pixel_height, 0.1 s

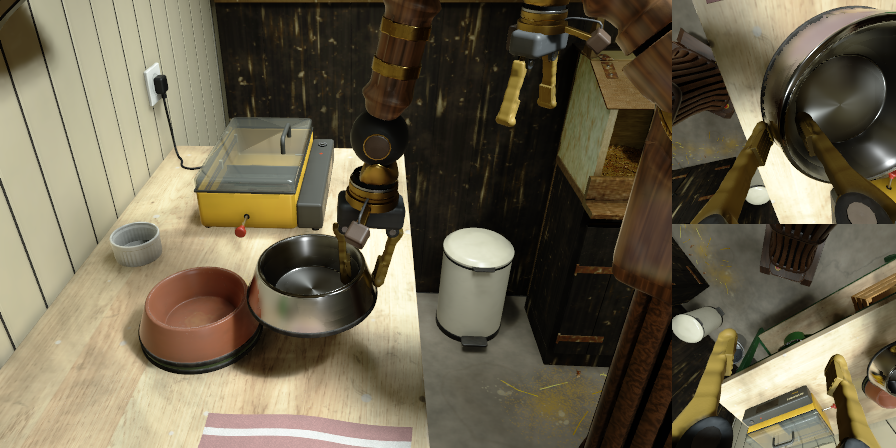R 298 305 833, 0 100 0, -75 0 -66, 100. L 32 474 633, -9 100 0, -100 -9 0, 28. Camera 600, -1 53 85, 100 1 0

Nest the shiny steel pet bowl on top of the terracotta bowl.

R526108295500500500500 L314270127500506501472
